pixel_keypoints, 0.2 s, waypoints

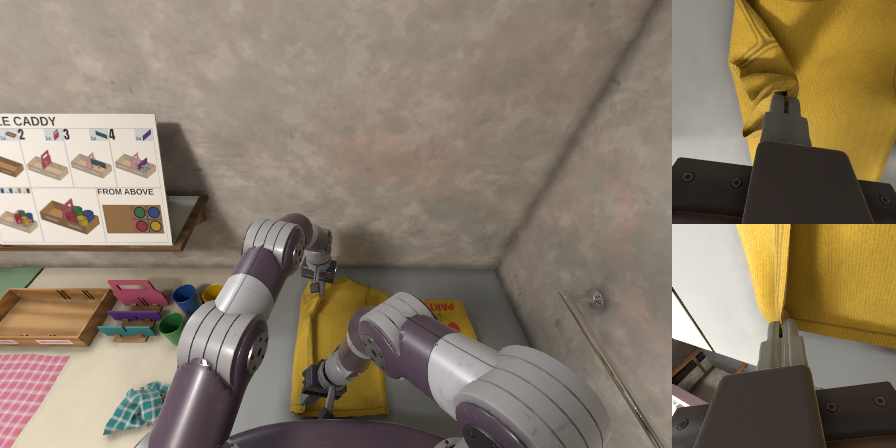R -75 440 747, -49 70 52, 87 36 34, 2. L -49 199 922, -1 71 70, 97 18 -17, 2. Base. Camera 1667, 0 -72 -70

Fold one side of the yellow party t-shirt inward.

R498728506469757501478760505 L490562507493598507489597507 B500500500
